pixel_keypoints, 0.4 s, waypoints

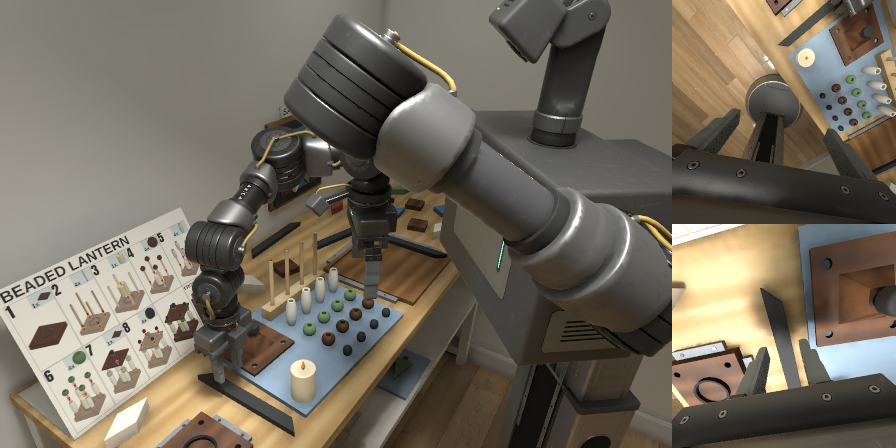R -215 288 971, -2 88 47, 54 -39 75, 39. L 46 76 808, -3 88 47, -12 -47 87, 110. Base. Camera 779, 3 -88 -47

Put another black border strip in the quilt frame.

R388669519383751518403723517 L531470500 B500500500
